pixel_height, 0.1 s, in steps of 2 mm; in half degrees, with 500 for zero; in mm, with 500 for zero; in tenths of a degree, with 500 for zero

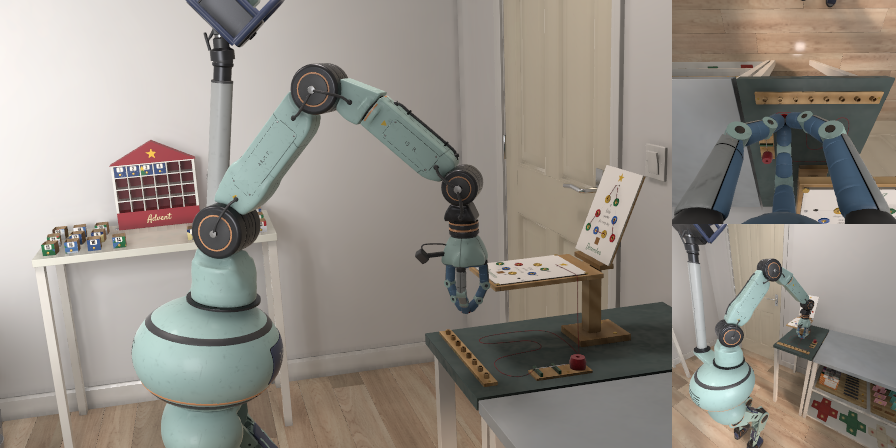R 229 563 1538, 0 100 0, 35 0 94, 3, tips 0 -8 147, 10 5 147, -8 5 147. Base. Camera 1517, -2 24 97, 100 7 0

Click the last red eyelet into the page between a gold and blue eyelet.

R470282498500500501497t500510495i488494493m512493493 B500500500
